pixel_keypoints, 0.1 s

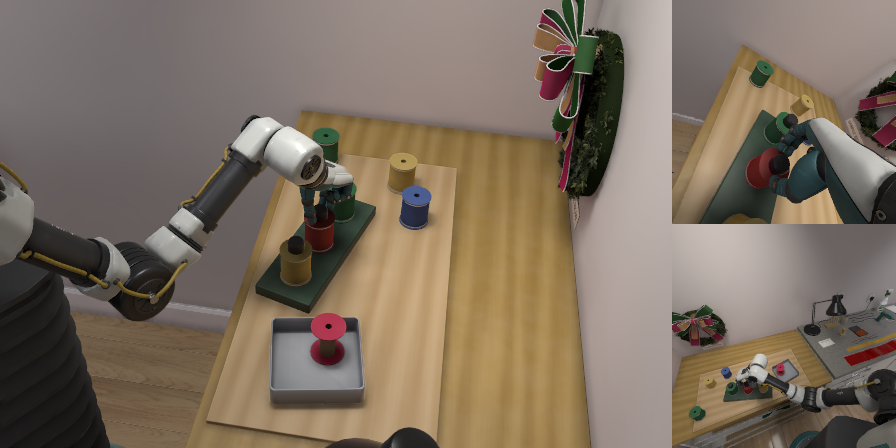R -30 -27 1432, -2 74 67, 50 -57 65, 36, tips 15 21 124, 24 72 126, 7 72 125, -10 40 66, -22 39 59. Base. Camera 1945, 3 -74 -67

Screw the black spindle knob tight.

R485399500482494497484461503t500500500i500500500m500501499l500500500 B500500500
